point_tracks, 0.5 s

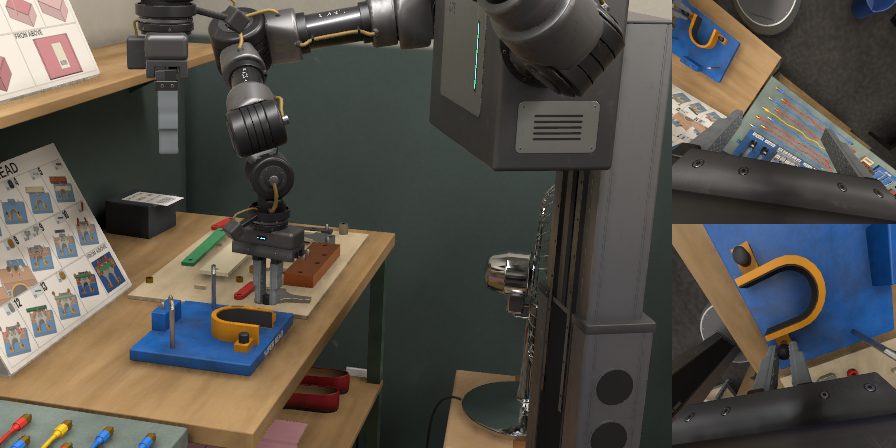R -114 119 1714, -3 96 28, -91 -14 39, 16. L -200 -109 1228, -3 96 28, 16 28 -95, 110. Base. Camera 665, 3 -96 -28
0: (267.7, 225.4, 1.681)
1: (276.2, 296.4, 1.708)
2: (257.2, 292.8, 1.721)
10: (165.0, 30.0, 1.194)
11: (167.5, 143.2, 1.166)
12: (166.5, 121.7, 1.289)
base: (0.000, 0.000, 0.000)

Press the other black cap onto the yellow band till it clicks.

0: (267.4, 226.7, 1.682)
1: (271.8, 296.9, 1.711)
2: (261.1, 294.9, 1.719)
10: (165.0, 29.5, 1.195)
11: (167.4, 142.6, 1.167)
12: (166.4, 121.2, 1.290)
